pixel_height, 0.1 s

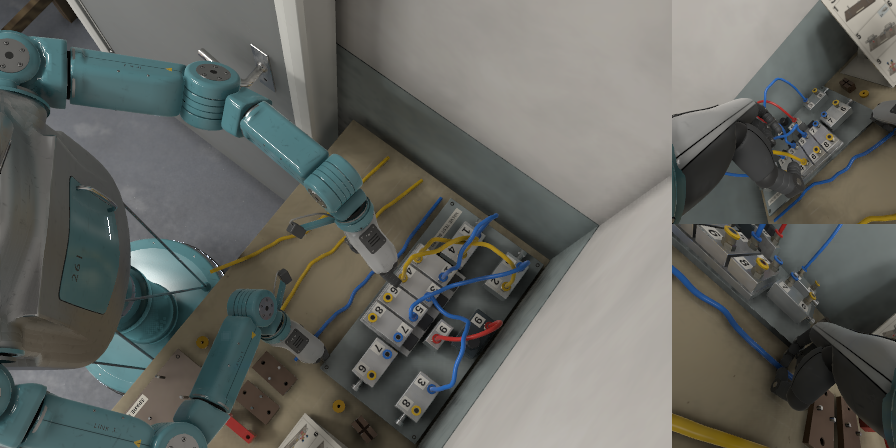R -73 1411 118, 0 100 0, 78 0 -63, 0, tips 18 36 105, 20 54 107, 7 45 63. L 49 1178 243, 0 100 0, -72 0 69, 35, tips 15 -12 111, 15 -81 112, 6 -44 74. Base. Camera 1406, -1 97 26, 100 1 0

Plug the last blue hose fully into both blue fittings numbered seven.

R307346003500500500500t504527481i505475479m499500500 L371263228500500500499t500500500i500500500m500500500 B500500500
